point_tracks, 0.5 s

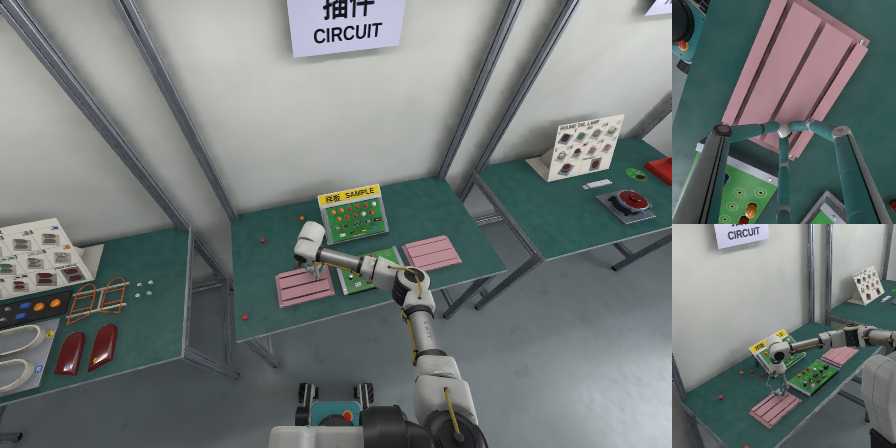R -85 214 1182, 0 60 80, -22 -78 59, 15, tips 0 -14 199, 12 7 199, -13 7 199. Base. Camera 1881, 0 -58 -81
0: (313.7, 258.6, 1.087)
1: (316.1, 276.2, 1.172)
2: (314.7, 269.0, 1.193)
3: (0.000, -0.014, 0.199)
4: (0.012, 0.007, 0.199)
5: (-0.013, 0.007, 0.199)
base: (0.000, 0.000, 0.000)

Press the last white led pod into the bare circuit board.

0: (313.9, 259.6, 1.093)
1: (316.0, 275.4, 1.183)
2: (315.1, 271.2, 1.195)
3: (0.000, -0.004, 0.196)
4: (-0.001, -0.001, 0.194)
5: (0.002, -0.001, 0.194)
